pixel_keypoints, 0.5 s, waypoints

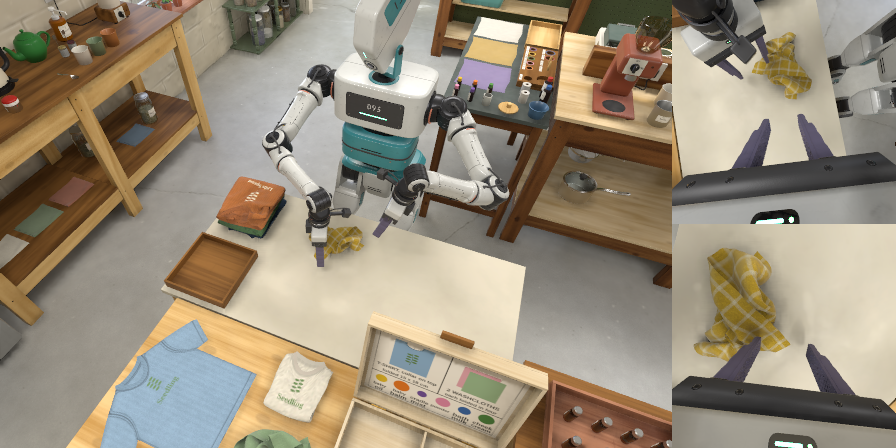R -51 98 1452, 0 65 76, -2 76 -65, 83. L 142 8 1343, -28 51 81, 41 -70 59, 50. Base. Camera 2018, 0 -64 -76

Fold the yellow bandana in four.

R483508502485532490484548515 L558471500547491500540514500 B500500500
